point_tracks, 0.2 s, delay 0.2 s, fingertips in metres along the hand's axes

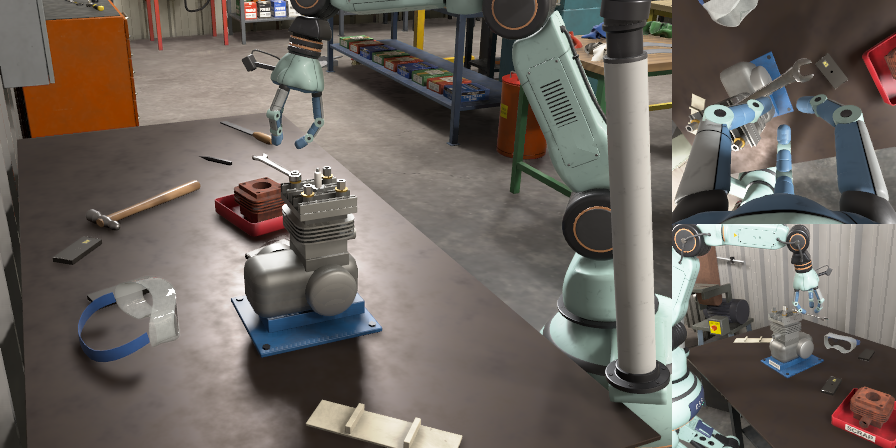R -92 -156 1374, -23 94 25, 49 -11 87, 35, tips 0 -24 147, 22 13 146, -23 13 147. Base. Camera 711, 0 -91 -41
0: (298.7, 70.7, 1.344)
1: (275.8, 136.6, 1.350)
2: (292.3, 136.3, 1.398)
3 thumb: (0.000, -0.024, 0.147)
4 index: (0.022, 0.013, 0.146)
5 middle: (-0.023, 0.013, 0.147)
base: (0.000, 0.000, 0.000)

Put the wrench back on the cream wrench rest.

0: (315.6, 75.5, 1.361)
1: (288.2, 137.2, 1.345)
2: (287.8, 136.5, 1.399)
4 index: (0.021, 0.012, 0.146)
5 middle: (-0.022, 0.013, 0.146)
